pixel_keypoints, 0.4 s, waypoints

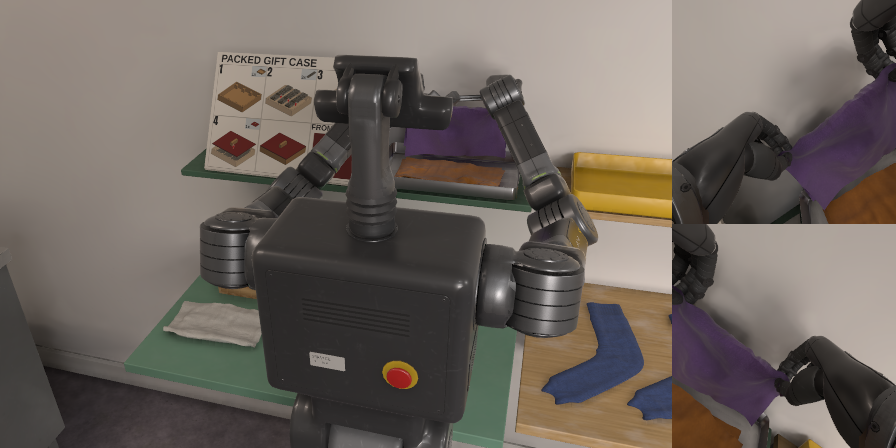R 370 -263 1497, 21 43 88, 13 -90 41, 0, tips 16 41 123, 20 55 125, 4 53 124, -12 49 121, -27 51 109. L 191 -285 1551, 22 42 88, -32 88 -35, 0, tips 15 -44 122, 21 -57 125, 4 -56 124, -13 -53 121, -28 -55 109. Base. Camera 1788, -5 -86 -50

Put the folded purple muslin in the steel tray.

R653339492652397487652387488t501513495i500491497m500496498r500500500l500500500 L567330492571386487573376488t501490496i499507498m500501499r500500500l500500500 B500500500
